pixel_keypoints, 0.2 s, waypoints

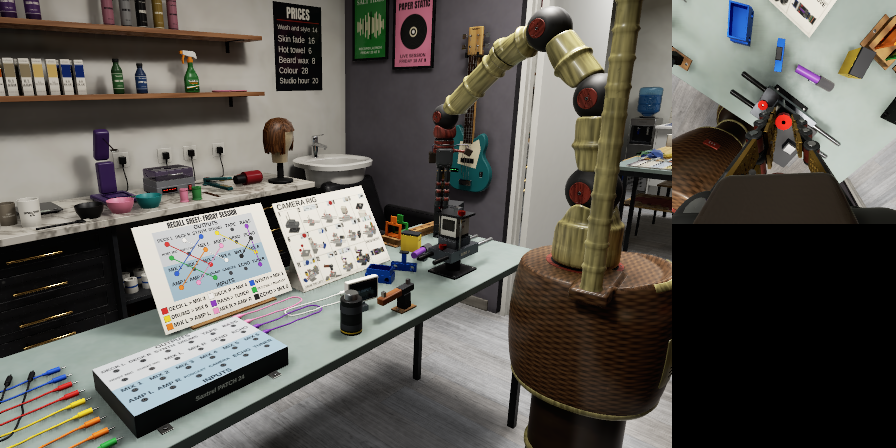R 356 -81 1673, 1 96 27, 10 -27 96, 23. Base. Camera 629, -1 -96 -27

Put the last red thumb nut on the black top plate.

R604412501604465504603462498 B500499500
